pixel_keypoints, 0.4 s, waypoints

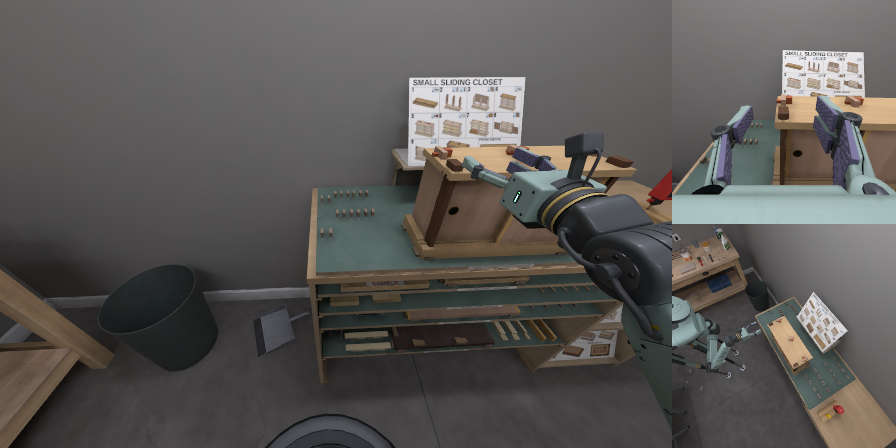R 286 -111 405, -4 -60 80, 100 -4 2, 78. Base. Camera 511, 0 -80 -60

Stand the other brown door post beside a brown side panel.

R737462383642409411701406413 B500500500
